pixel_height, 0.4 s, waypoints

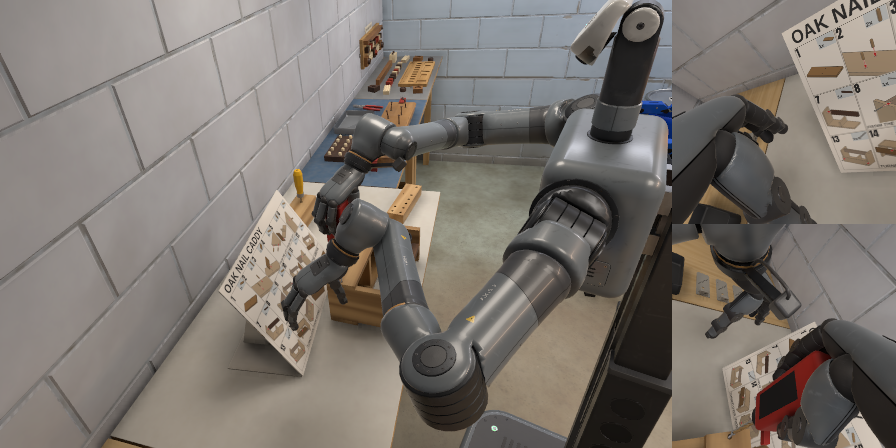R -39 575 823, -8 100 -5, -79 -9 -60, 33, tips 0 18 121, 25 63 123, 6 72 124, -14 67 122. L -96 662 667, 0 100 0, 95 0 31, 96, tips 16 10 123, 29 -102 125, 6 -104 124, -18 -104 121. Base. Camera 892, -5 57 82, 100 8 0

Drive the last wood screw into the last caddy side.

R339227315499500501485t518552478i498475489m500480492r501492498 L316305230500500500499t500500500i500499500m500500500r500500500
